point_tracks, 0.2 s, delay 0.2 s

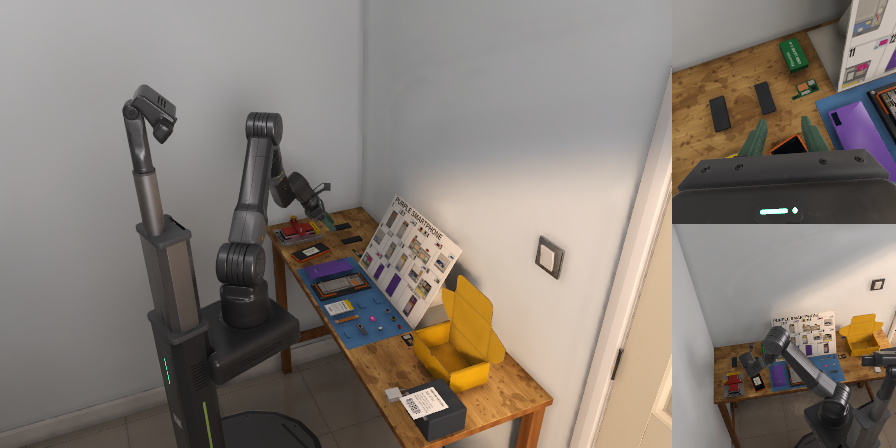R -17 4 2219, 59 66 46, 13 48 -86, 48. Base. Camera 1195, -1 -87 -49
0: (311.7, 202.6, 2.163)
1: (329.6, 219.7, 2.248)
2: (331.8, 228.3, 2.189)
base: (0.000, 0.000, 0.000)

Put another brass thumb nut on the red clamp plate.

0: (324.8, 212.3, 2.093)
1: (345.5, 229.8, 2.168)
2: (345.8, 239.2, 2.108)
